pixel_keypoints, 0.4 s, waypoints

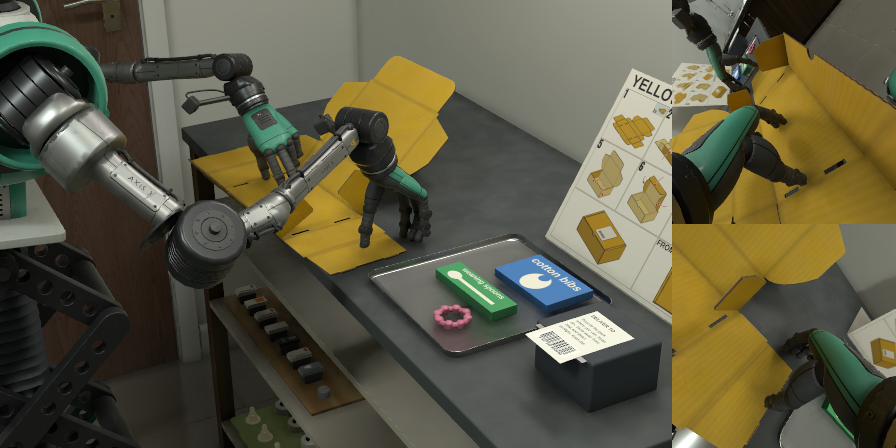R 81 18 1802, -12 94 32, 73 -13 67, 80, tips 15 0 124, 21 94 126, 4 94 125, -12 95 122, -28 94 107. L -104 -76 2020, 23 82 52, -47 -37 80, 87, tips 19 3 125, 24 -98 126, 6 -101 126, -10 -40 66, -22 -39 60. Base. Camera 1679, -3 -89 -45

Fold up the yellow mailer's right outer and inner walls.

R558408500t500500500i500500500m500500500r500500500l500502500 L424354501430425500454454503t497499500i500501499m500500500r500500500l500500500 B500500500
